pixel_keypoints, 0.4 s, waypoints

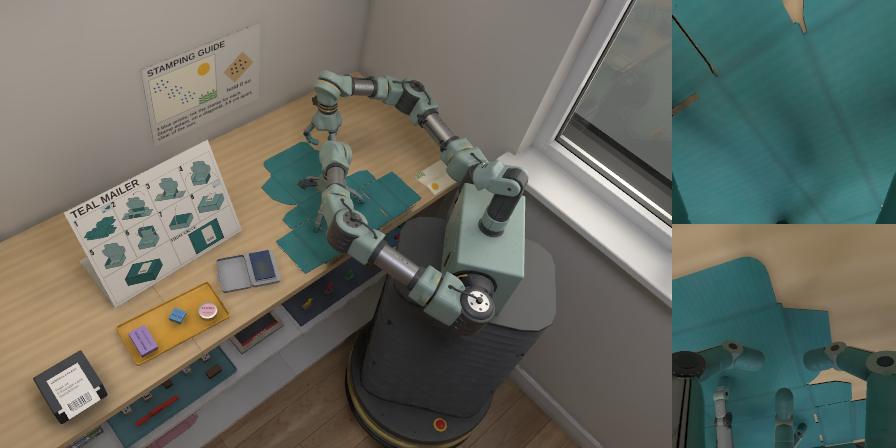R -36 -257 2002, -7 64 76, 99 10 0, 40, tips 0 -28 133, 24 14 132, -24 14 132. L -26 -55 1947, -11 60 80, -65 -65 40, 142, tips 0 108 127, 96 -57 127, -95 -57 128. Base. Camera 2360, 11 -60 -79

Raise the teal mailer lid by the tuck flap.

R468334518461372522475383511t500501500i500500500m500500500 L493442510474455510505503509t500498503i496506504m503506505 B500500500
